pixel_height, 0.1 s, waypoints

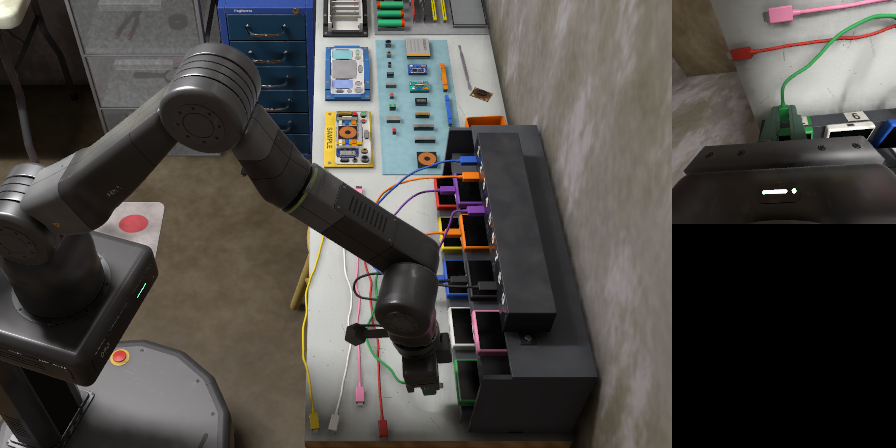R 143 1096 613, 22 98 0, 2 0 100, 12. Camera 1158, 0 76 65, 100 0 0

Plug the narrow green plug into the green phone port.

R434378060500499500488
